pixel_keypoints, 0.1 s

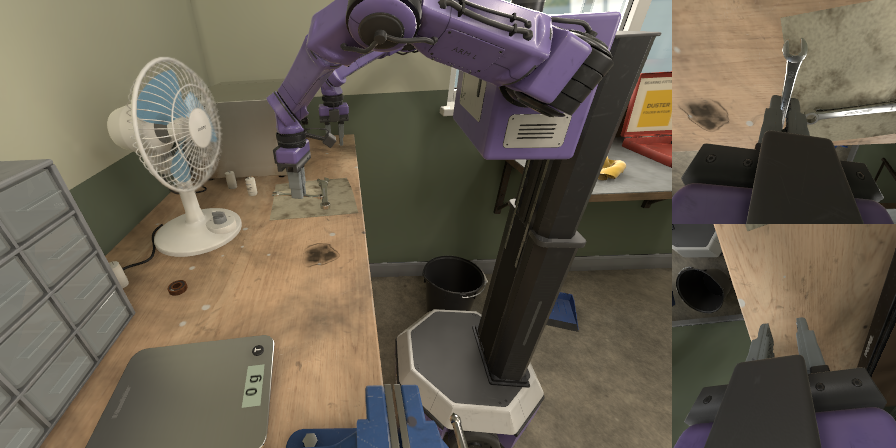R -3 -284 1105, 5 85 52, -100 8 -3, 31. L -94 -81 807, 5 85 53, 26 -52 81, 10. Base. Camera 592, -5 -85 -53

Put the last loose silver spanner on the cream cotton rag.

R496322500 L459372516467439509463444520 B500500500
